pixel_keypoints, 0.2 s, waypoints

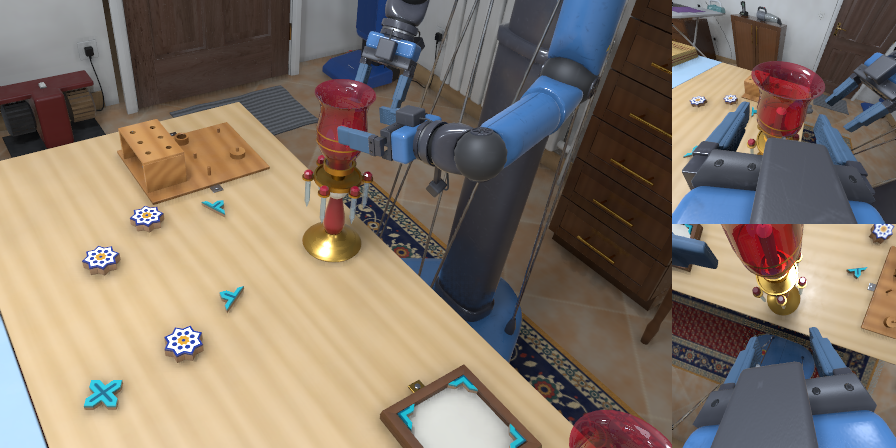R 77 -233 1199, -30 93 21, -88 -35 31, 70. L 51 -165 1048, -71 -29 64, 70 -42 58, 94. Base. Camera 843, 7 -76 -64

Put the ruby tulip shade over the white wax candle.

L605390480569349483522385479 B500500500
